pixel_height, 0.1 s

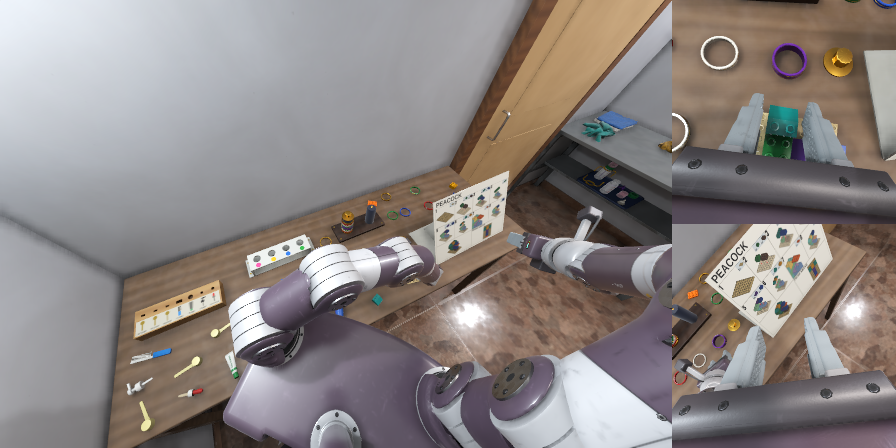R 480 487 306, 23 70 67, 94 0 -33, 43. L 253 816 432, -15 76 63, 97 0 23, 43. Base. Camera 905, 0 80 60, 100 0 0

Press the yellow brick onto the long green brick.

R523240418500500500500 L399254115 B500500500
